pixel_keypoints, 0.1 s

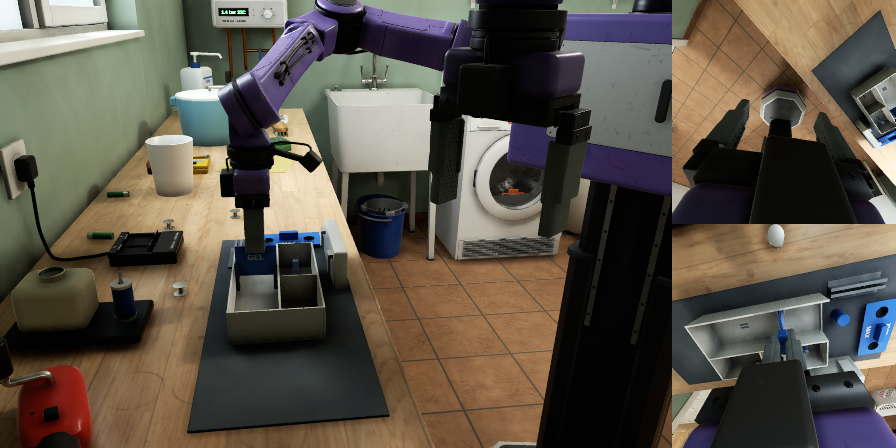R -125 28 833, -2 93 37, -12 -37 92, 11. L 134 -18 457, 0 93 37, -68 -27 68, 94. Camera 1279, 0 -93 -37

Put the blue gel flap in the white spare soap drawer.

R415434510418548515419540503 L674245500
